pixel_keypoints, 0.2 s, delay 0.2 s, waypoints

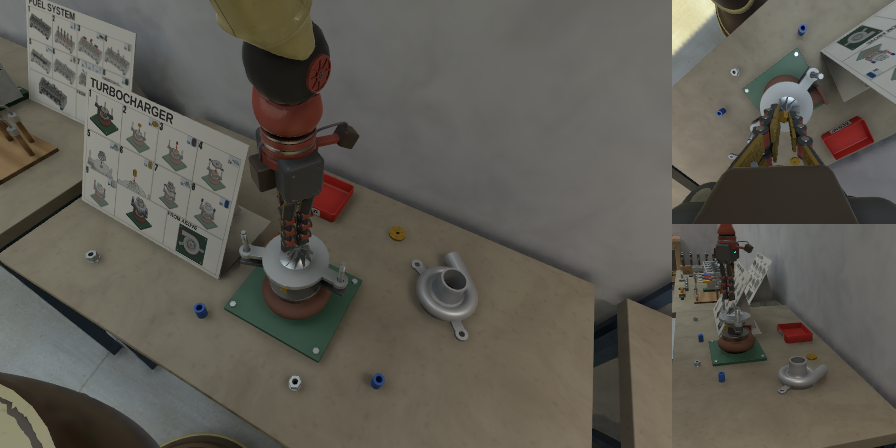R -71 14 544, -9 62 78, -51 -70 50, 13. Base. Camera 672, 9 -62 -78

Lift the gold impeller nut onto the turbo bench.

R437461460444547472440532462 B501499500
